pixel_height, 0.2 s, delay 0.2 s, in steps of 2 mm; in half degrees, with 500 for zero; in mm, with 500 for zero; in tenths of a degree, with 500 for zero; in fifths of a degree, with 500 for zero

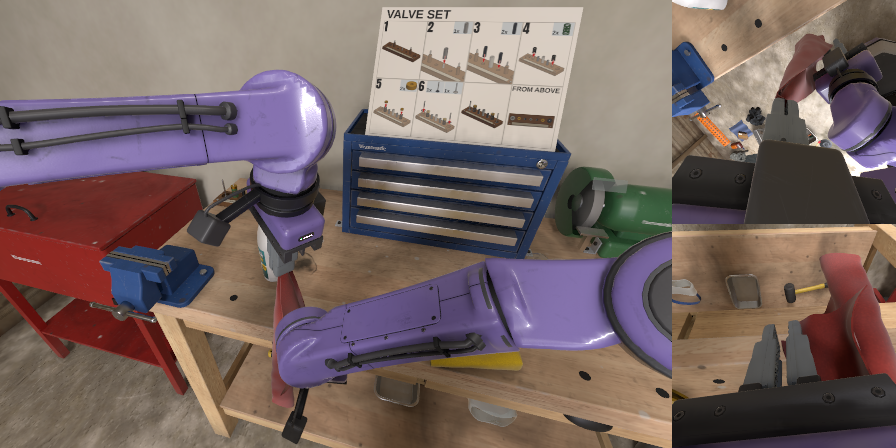R -26 536 305, 3 93 37, -100 0 9, 12. L -74 285 317, -15 96 22, 55 26 -79, 2. Base. Head 10 35. Camera 1436, 0 57 82, 100 0 0

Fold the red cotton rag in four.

R320371450 L281262576500500500498 B500500500
